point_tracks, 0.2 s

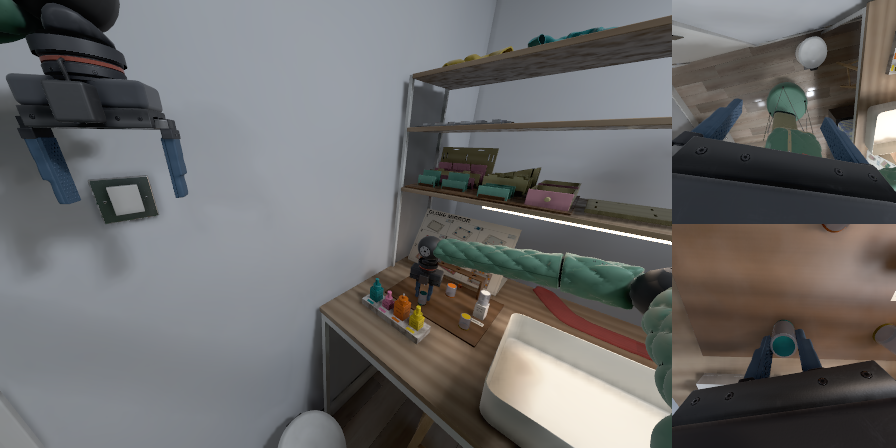R 345 282 888, 0 94 35, 82 20 -54, 32. L -269 -43 288, 0 94 35, 96 -9 26, 110. Base. Camera 624, 0 -94 -35
0: (426.3, 267.9, 0.846)
1: (415.5, 291.7, 0.902)
2: (428.9, 296.5, 0.874)
10: (89.9, 81.0, 0.246)
11: (183.1, 186.6, 0.305)
12: (61.1, 192.2, 0.271)
base: (0.000, 0.000, 0.000)

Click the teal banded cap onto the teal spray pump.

0: (425.4, 263.1, 0.836)
1: (415.2, 287.4, 0.892)
2: (427.1, 291.7, 0.868)
10: (89.5, 81.0, 0.245)
11: (182.9, 186.5, 0.305)
12: (60.9, 192.3, 0.271)
